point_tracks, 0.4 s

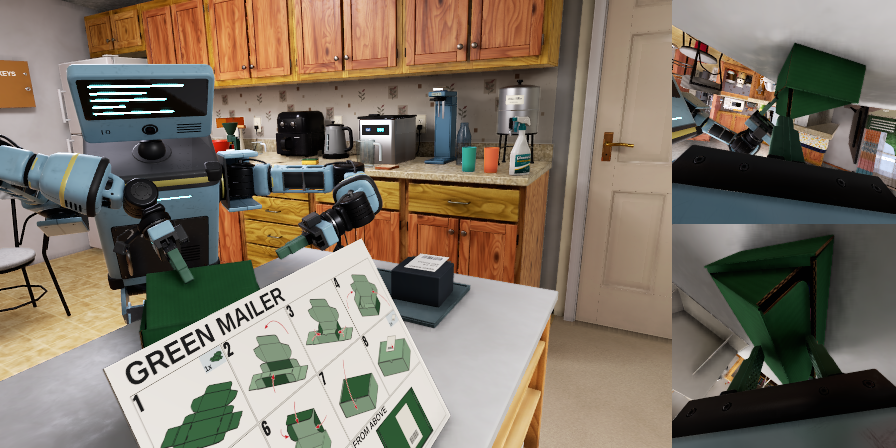R -313 119 975, 53 84 -14, -27 32 91, 58. L -123 65 1059, -84 48 -27, 40 20 -89, 0. Base. Camera 469, -3 -97 -25
0: (159.0, 231.6, 0.991)
1: (185.9, 275.3, 0.939)
2: (186.8, 283.1, 1.010)
10: (325.3, 226.4, 1.091)
11: (282.5, 252.8, 1.050)
12: (279.9, 250.5, 1.068)
base: (0.000, 0.000, 0.000)

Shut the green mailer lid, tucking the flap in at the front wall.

0: (161.4, 230.6, 0.977)
1: (187.9, 283.5, 0.949)
2: (187.3, 278.0, 1.040)
